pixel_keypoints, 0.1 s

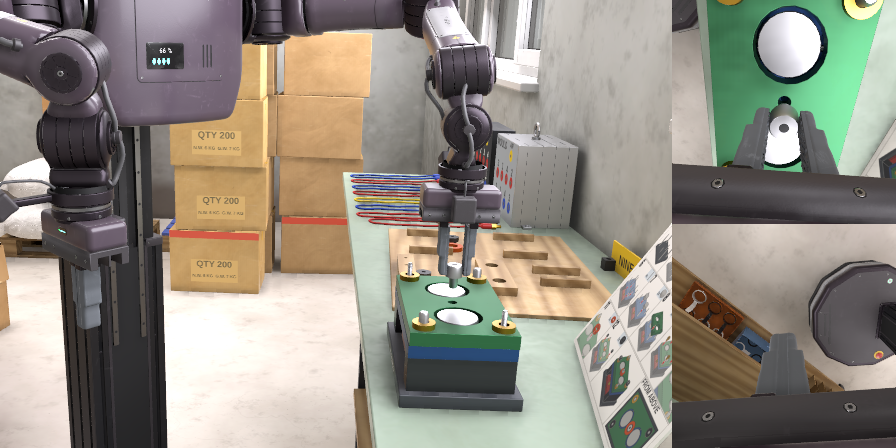R -286 107 830, -3 97 26, -73 -20 65, 0. L 176 63 1067, -3 97 26, 100 3 1, 24. Base. Camera 491, 3 -97 -26

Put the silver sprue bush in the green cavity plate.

R247485501259638499248630503 L622450503627567503604565503 B500500500
